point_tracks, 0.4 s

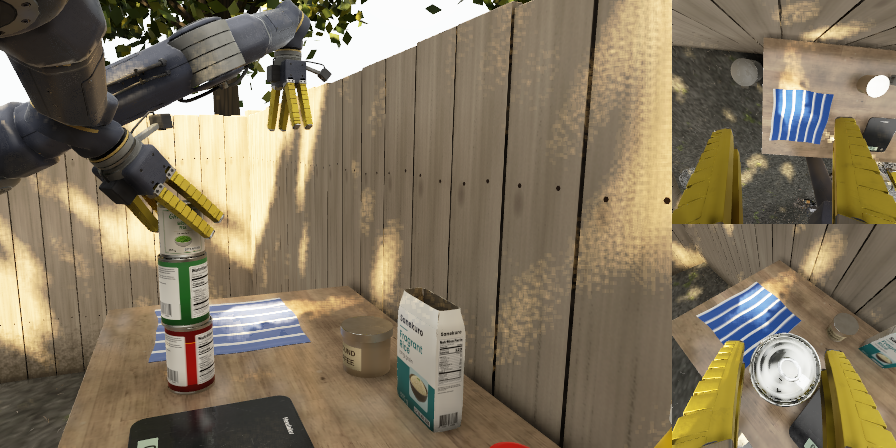R -237 0 752, 36 59 72, 86 8 -50, 93. L -111 -223 1125, 0 99 16, 50 14 -85, 110. Camera 383, 0 -99 -16
0: (135.5, 172.3, 0.666)
1: (161.7, 220.3, 0.780)
2: (211.8, 225.8, 0.724)
10: (287.3, 76.8, 1.106)
11: (300.2, 128.2, 1.070)
12: (277.1, 130.0, 1.180)

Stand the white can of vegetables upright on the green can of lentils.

0: (125.9, 150.6, 0.651)
1: (150.6, 202.6, 0.769)
2: (208.9, 207.4, 0.704)
